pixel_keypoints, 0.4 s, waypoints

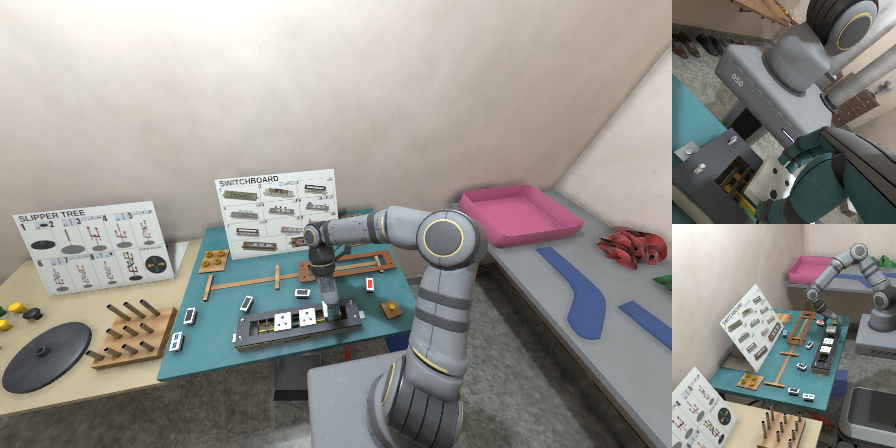R -12 233 628, 0 72 69, 18 68 -71, 41, tips 12 13 104, 18 66 105, 3 66 105. Base. Head -10 44. Camera 694, 0 -72 -69

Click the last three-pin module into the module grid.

R494591510494613501497637518t503535488i499476493m500487496 B500500500
